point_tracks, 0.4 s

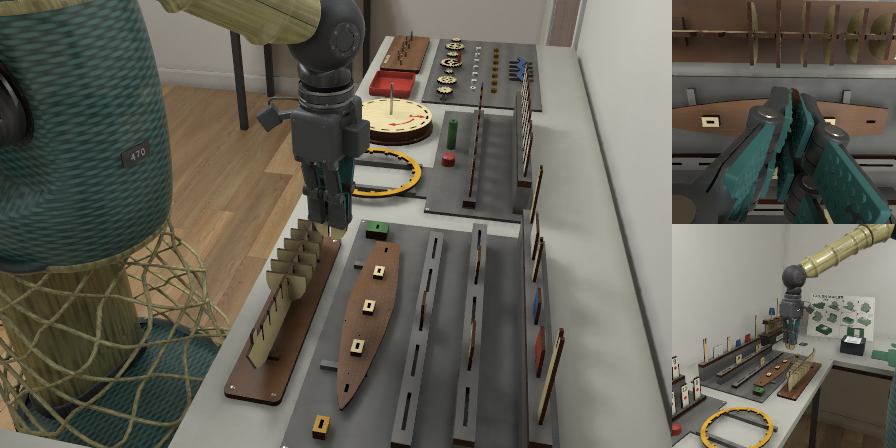R -8 -18 804, 2 82 57, 48 -50 72, 4. Base. Camera 591, -1 -83 -56
0: (326.4, 123.7, 0.736)
1: (324.4, 213.8, 0.795)
2: (333.4, 204.9, 0.812)
base: (0.000, 0.000, 0.000)

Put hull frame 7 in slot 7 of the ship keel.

0: (276.0, 157.9, 0.717)
1: (279.6, 247.1, 0.777)
2: (284.3, 237.8, 0.793)
